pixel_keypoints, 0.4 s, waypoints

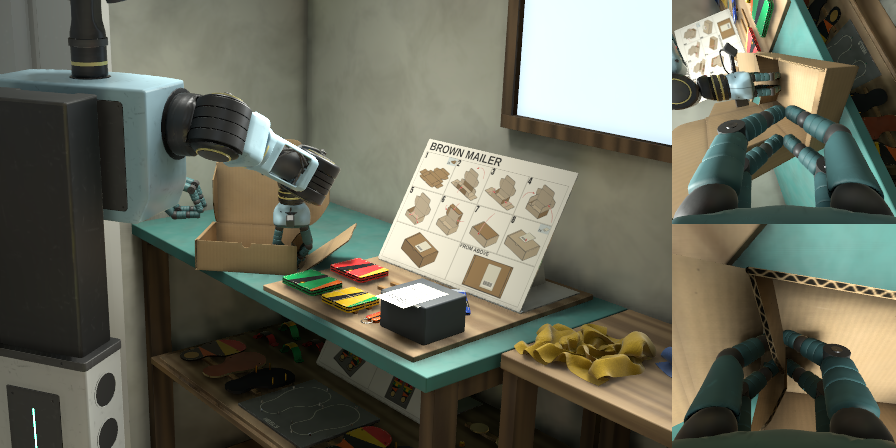R -100 78 2180, 0 96 29, -100 0 -1, 0, tips 19 -8 130, 19 4 129, -19 4 129, -19 -10 131. L -312 -36 2163, 83 54 13, -55 79 28, 0, tips 19 8 130, 19 -6 130, -19 -8 130, -19 6 131. Base. Camera 1561, 2 -96 -28

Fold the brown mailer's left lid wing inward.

R455483501459558501450558501t500523488i500471480m500473481r500534478 L328425493358490501370477499t500508501i500491500m500492501r500509501 B500500500
